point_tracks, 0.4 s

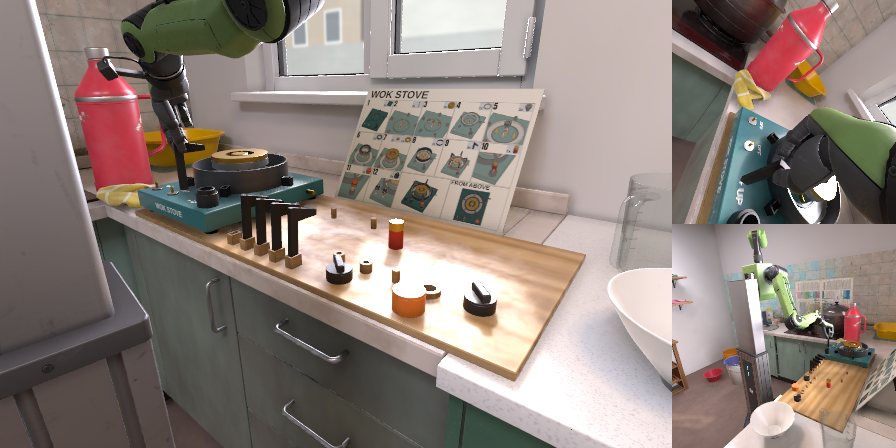R -305 -154 769, 17 86 48, -45 -36 81, 3, tips 15 38 124, 24 55 125, 6 57 125, -10 43 56. Base. Camera 1097, -2 -94 -35
0: (155.5, 80.5, 0.711)
1: (180.0, 145.3, 0.760)
2: (178.5, 142.9, 0.779)
3: (0.015, 0.038, 0.124)
4: (0.024, 0.055, 0.125)
5: (0.006, 0.057, 0.125)
6: (-0.010, 0.043, 0.056)
base: (0.000, 0.000, 0.000)

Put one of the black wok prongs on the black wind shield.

0: (154.1, 78.4, 0.771)
1: (176.2, 138.7, 0.817)
2: (176.1, 137.0, 0.834)
3: (0.016, 0.051, 0.120)
4: (0.023, 0.048, 0.123)
5: (0.005, 0.051, 0.122)
6: (-0.010, 0.042, 0.057)
